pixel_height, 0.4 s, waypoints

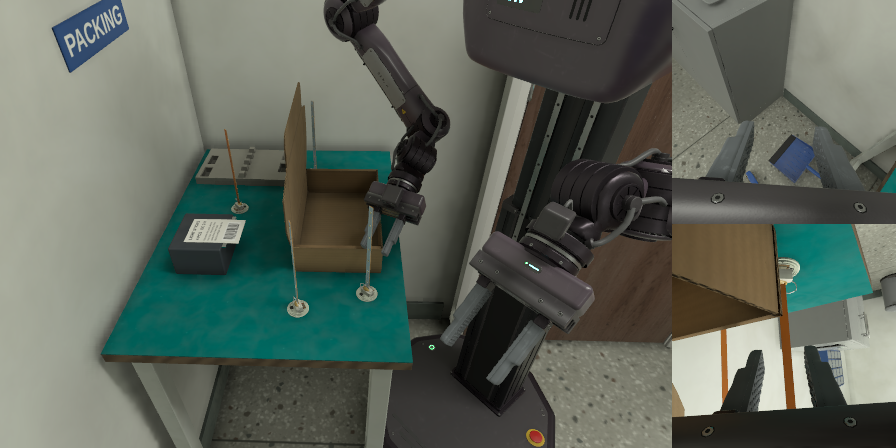R 72 581 640, -43 51 -75, 87 0 -50, 34. L 143 406 277, -60 64 -48, -63 0 78, 50. Base. Camera 685, -1 64 77, 100 1 0

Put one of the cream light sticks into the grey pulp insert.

R368261084500500500492 L473353278500500500500 B500500500
